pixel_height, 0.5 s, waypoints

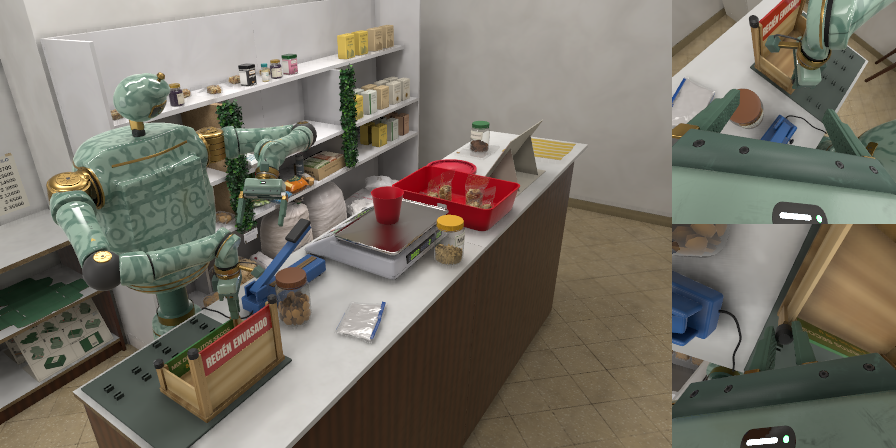R -324 841 1192, 0 100 -1, 4 -1 -100, 22. L -249 635 1333, -14 72 -68, -98 0 19, 110. Base. Camera 942, -2 44 90, 100 5 0

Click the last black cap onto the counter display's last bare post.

R234310104500500500478 L259220307 B500500500
